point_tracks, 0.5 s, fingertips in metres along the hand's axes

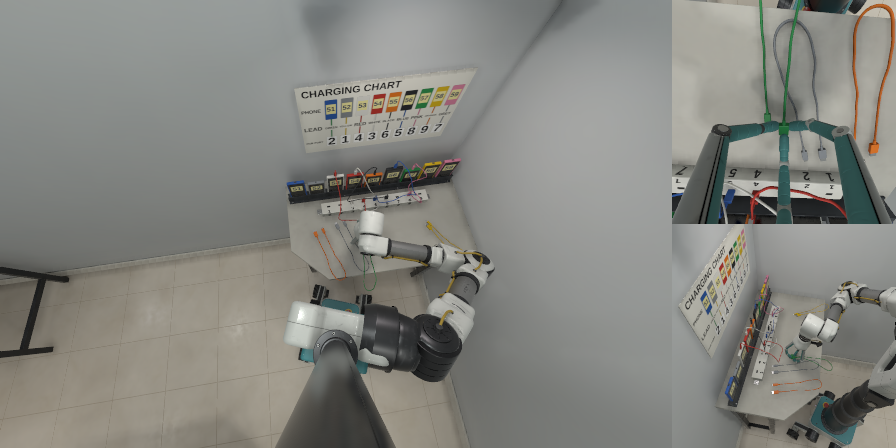R 103 55 1091, -4 20 98, -95 -30 3, 14, tips 0 -14 199, 11 7 199, -10 6 198. Base. Camera 1079, 0 -36 -93
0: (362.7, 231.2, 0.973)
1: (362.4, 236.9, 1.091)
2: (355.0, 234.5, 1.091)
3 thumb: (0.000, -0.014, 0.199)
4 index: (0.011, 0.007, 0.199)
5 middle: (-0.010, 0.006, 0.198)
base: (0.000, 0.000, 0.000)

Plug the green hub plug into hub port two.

0: (357.2, 235.1, 0.964)
1: (355.0, 236.9, 1.084)
2: (350.6, 235.5, 1.083)
3 thumb: (0.000, -0.008, 0.197)
4 index: (0.005, -0.001, 0.196)
5 middle: (-0.007, 0.004, 0.197)
